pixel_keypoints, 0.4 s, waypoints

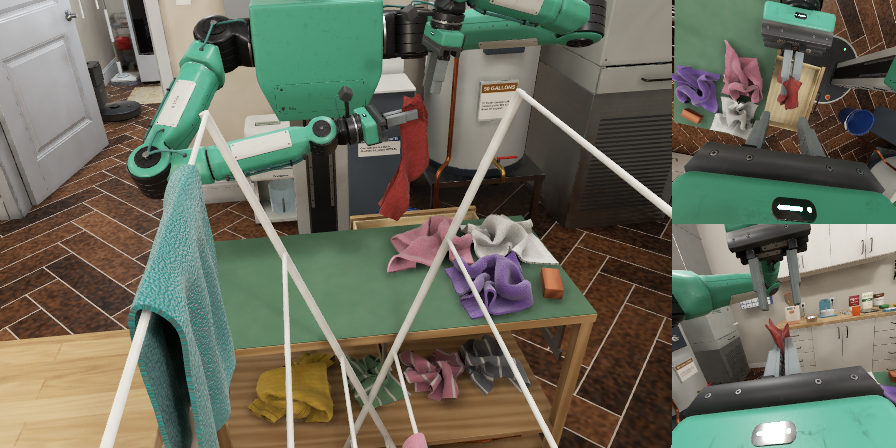R 169 -247 1209, 96 -26 8, 20 51 -84, 4. L 211 -306 1179, -13 86 50, -18 -51 84, 41. Base. Camera 1531, -4 -85 -53

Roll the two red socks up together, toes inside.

R523354500572333498575336502 L603218509586294516598310503 B500500500
